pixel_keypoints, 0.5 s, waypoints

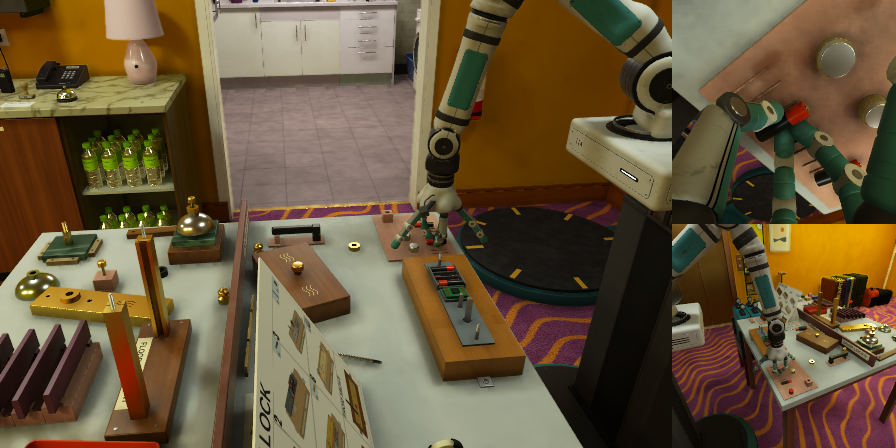R 245 37 1314, 1 89 46, -10 -46 88, 11, tips 0 -14 146, 109 -36 132, 8 11 146, -8 11 146, -108 -35 133. Base. Camera 662, -1 -88 -47

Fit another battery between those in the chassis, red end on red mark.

R603442492601512496598506489t500508496i489504508m497494497r503494497l512504508 B500500500
